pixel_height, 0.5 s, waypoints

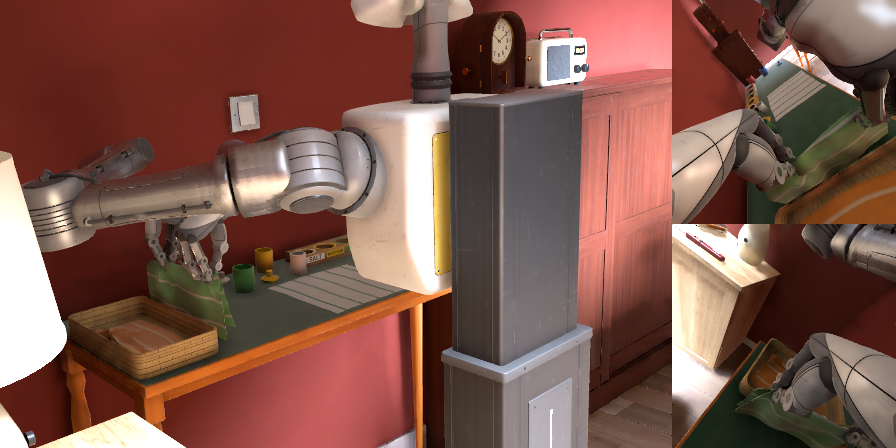R -268 456 1460, 1 100 0, -75 1 -67, 0, tips 17 38 134, 24 50 134, 8 51 135, -12 51 132. L -366 456 1576, 1 100 0, -74 0 -67, 0, tips 17 -42 133, 26 -52 135, 8 -50 135, -12 -51 131. Base. Camera 596, -1 24 97, 100 4 0

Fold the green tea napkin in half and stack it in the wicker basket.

R189288125500500501500t504535483i495482490m497489494r500500500 L150271125500500500500t504467484i493521489m497510495r500500500 B500499500
